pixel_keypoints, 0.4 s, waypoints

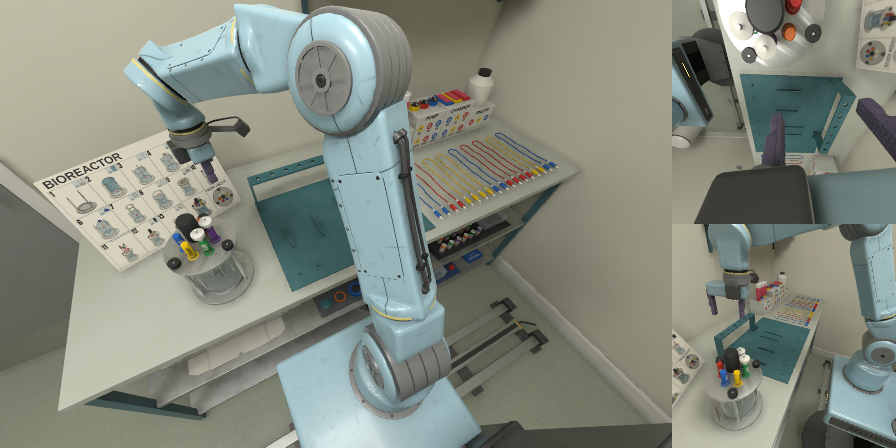R -265 -102 561, 0 63 78, -66 -59 47, 72. Base. Camera 710, 0 -63 -78

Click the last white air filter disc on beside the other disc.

done
